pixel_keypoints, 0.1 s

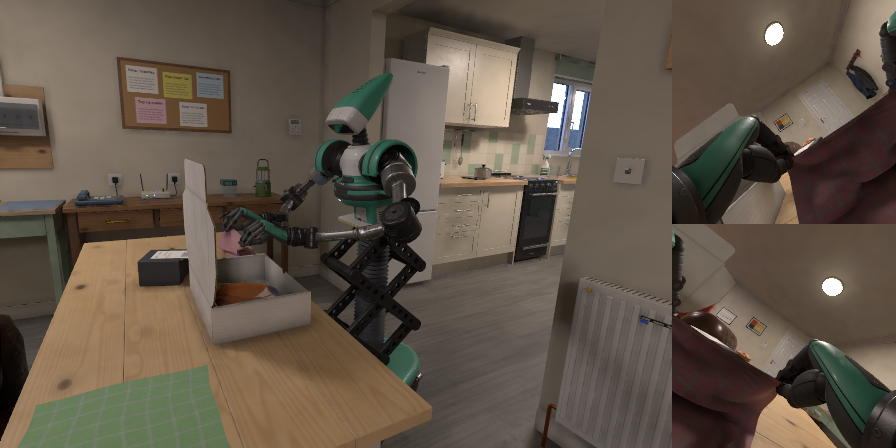R -396 19 1356, -72 58 -39, -38 -80 -47, 0, tips 12 41 124, 21 47 124, 3 46 125, -12 47 122, -28 86 110. L -296 59 1181, -83 52 -18, 44 83 35, 0, tips 15 -42 124, 21 -50 125, 6 -46 125, -13 -47 121, -28 -49 109. Base. Camera 1205, 3 -98 -21

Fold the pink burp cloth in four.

R418479500393510500390504500t508536480i497480489m503491495l500500500 L438498499408531499404523499t505464480i497523488m499509494r500500500l500500500 B500500500
